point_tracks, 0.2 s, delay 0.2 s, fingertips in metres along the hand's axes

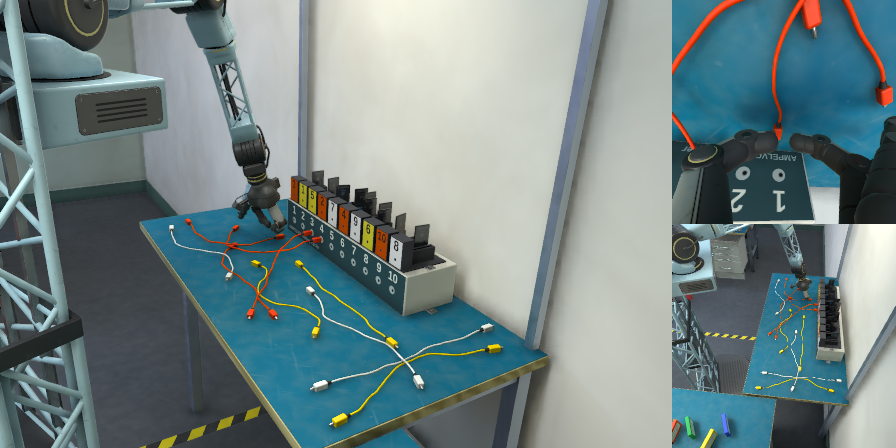R -200 12 1728, 16 80 58, -66 -36 67, 13, tips 0 -19 158, 30 125 157, 0 17 160, -30 125 157. Camera 1493, 4 -93 -37
0: (261.5, 195.0, 1.658)
1: (273.6, 228.8, 1.717)
2: (267.5, 225.0, 1.739)
3 thumb: (0.000, -0.019, 0.158)
4 index: (0.030, 0.125, 0.157)
5 middle: (0.000, 0.017, 0.160)
6 ring: (-0.030, 0.125, 0.157)

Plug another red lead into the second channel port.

0: (261.1, 198.0, 1.655)
1: (274.8, 230.4, 1.719)
2: (268.8, 226.3, 1.741)
3 thumb: (0.000, -0.020, 0.158)
4 index: (0.030, 0.125, 0.156)
